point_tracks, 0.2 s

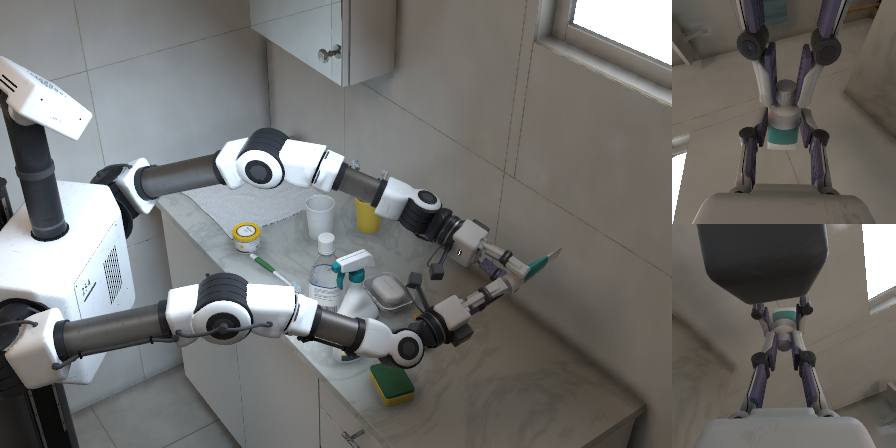R 290 121 1590, 83 -43 36, 12 -49 -86, 18. L 333 97 1610, 79 55 -26, -9 53 84, 40. Camera 1346, 0 -81 -59
0: (442.9, 320.8, 1.547)
1: (491.5, 294.0, 1.607)
2: (497.4, 285.3, 1.574)
10: (461.6, 239.2, 1.642)
11: (511.2, 283.3, 1.636)
12: (519.9, 267.7, 1.585)

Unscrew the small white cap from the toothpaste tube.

0: (442.9, 320.7, 1.548)
1: (492.3, 292.8, 1.603)
2: (496.5, 286.4, 1.579)
10: (461.5, 239.1, 1.642)
11: (512.6, 280.5, 1.627)
12: (518.3, 270.3, 1.594)
